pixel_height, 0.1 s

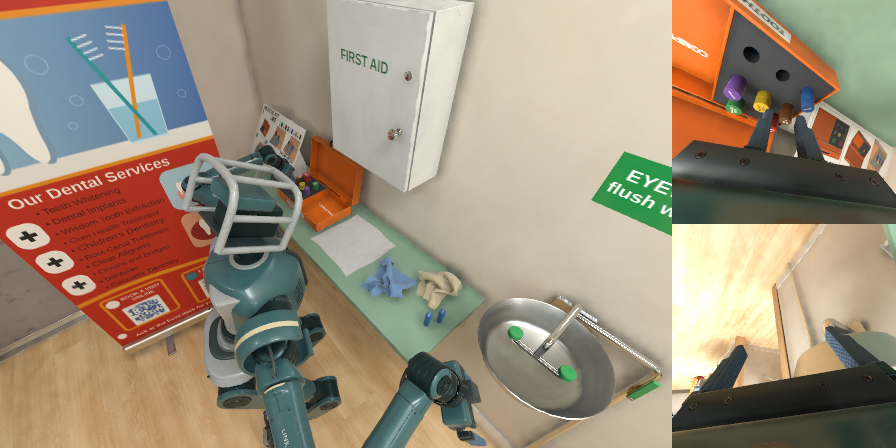R 264 754 208, 57 82 -4, 7 0 100, 110. L -246 821 1182, 25 87 43, -87 0 49, 31. Base. Camera 935, -3 69 73, 100 4 0

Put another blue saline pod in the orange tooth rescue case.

R471407181 L297181116500509500501 B500500500
